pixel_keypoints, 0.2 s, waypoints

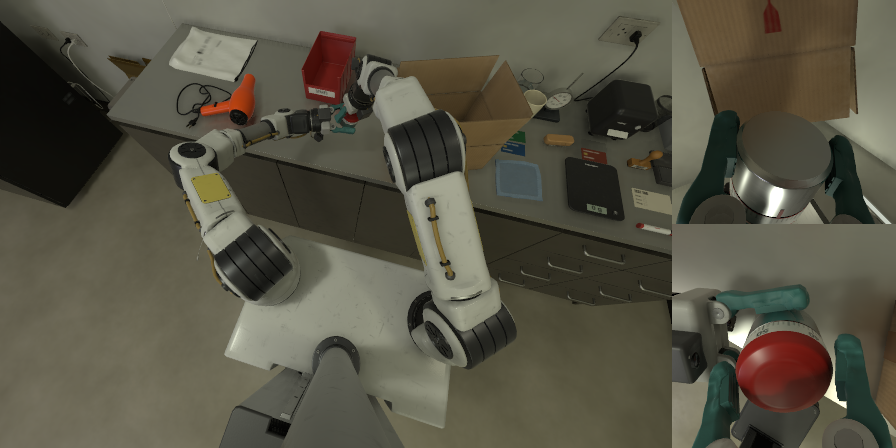R 45 -323 736, -20 1 98, 89 -42 18, 72. L 42 -323 771, 99 -11 9, -11 -99 -1, 64. Camera 1609, 0 -38 -92

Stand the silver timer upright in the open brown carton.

R530309496500340493528325494 L474345499511322499514359499
